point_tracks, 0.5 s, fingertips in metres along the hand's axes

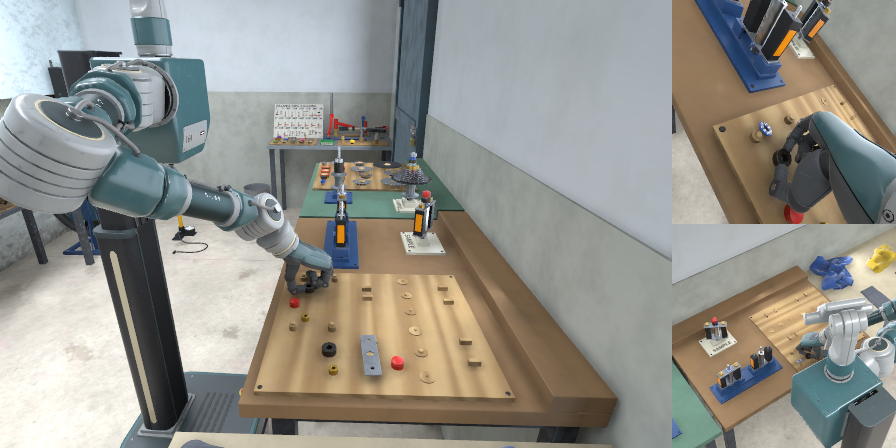R -54 144 805, 0 92 38, 88 -18 44, 8, tips 18 30 106, 18 63 108, 7 44 68, -10 40 60, -21 40 55. Base. Camera 440, 1 -92 -38
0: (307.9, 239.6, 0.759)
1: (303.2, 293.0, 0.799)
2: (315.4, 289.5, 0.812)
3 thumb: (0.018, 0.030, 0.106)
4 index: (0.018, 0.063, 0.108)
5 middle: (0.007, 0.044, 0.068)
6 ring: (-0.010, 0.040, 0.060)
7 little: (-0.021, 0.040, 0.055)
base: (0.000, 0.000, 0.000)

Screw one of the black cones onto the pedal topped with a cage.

0: (309.6, 208.5, 0.749)
1: (306.7, 263.7, 0.790)
2: (315.1, 261.3, 0.800)
3 thumb: (0.018, 0.036, 0.103)
4 index: (0.020, 0.053, 0.104)
5 middle: (0.007, 0.044, 0.064)
6 ring: (-0.010, 0.041, 0.057)
7 little: (-0.021, 0.041, 0.052)
